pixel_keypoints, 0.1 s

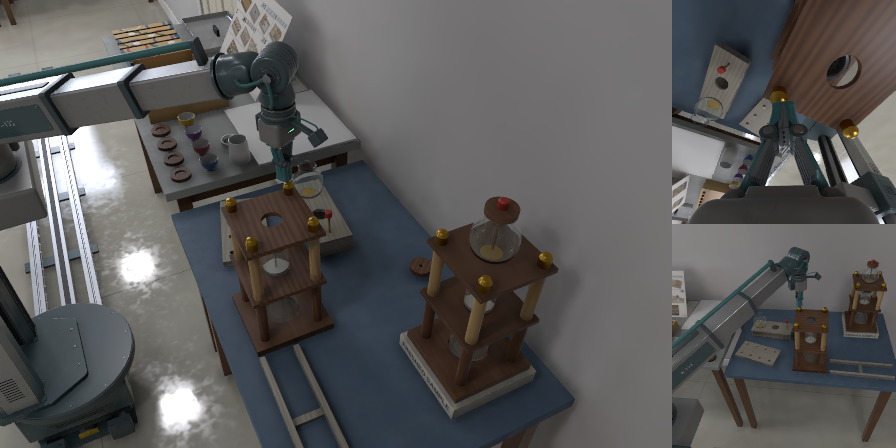R -104 -101 1121, 1 74 67, -57 55 -61, 0. Camera 1011, -1 -75 -67

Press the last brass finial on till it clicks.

R447353510455426509448433509
